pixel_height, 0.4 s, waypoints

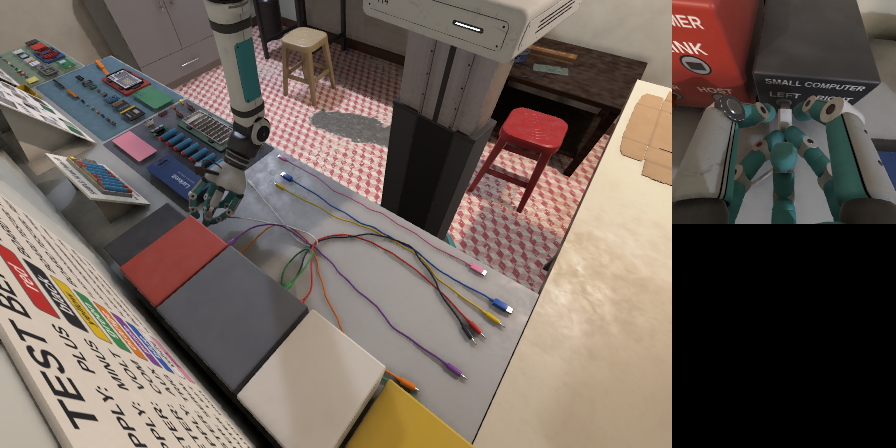R -343 622 490, -49 62 -61, -21 59 77, 23, tips 0 -29 146, 28 -9 147, 5 6 146, 12 -17 93, -10 2 146. Base. Camera 669, -2 80 60, 100 3 0

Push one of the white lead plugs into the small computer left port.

R210218039500500500499t500500500i500500500m498499499r500500500l505500498
